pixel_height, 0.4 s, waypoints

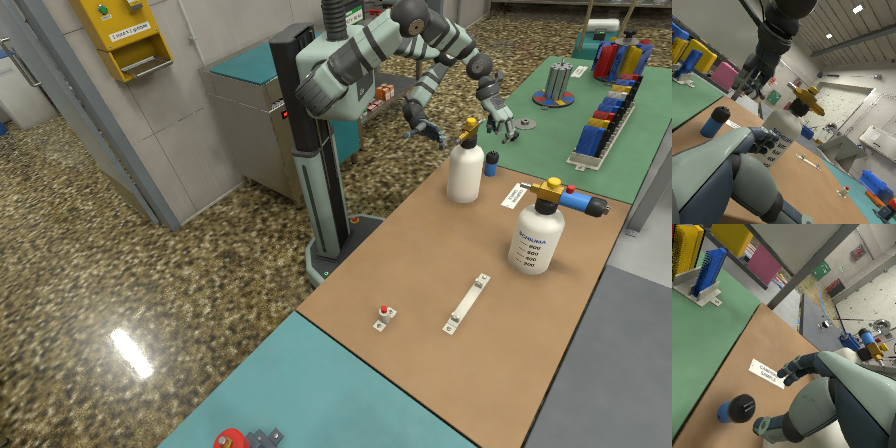R 396 613 960, -1 100 4, 47 4 -88, 52, tips 13 7 104, 20 71 105, 5 72 106, -8 34 55. L 183 631 1013, -50 -1 -87, -87 -1 50, 81, tips 13 21 98, 17 -100 98, 3 -99 99, -11 -100 96. Base. Camera 760, -10 68 72, 99 15 0

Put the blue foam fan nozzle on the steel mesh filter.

R493139125496494500501t500500500i500500500m500500500r500500500 L421139128500500500500t500500500i500500500m500500500r500500501 B500500500
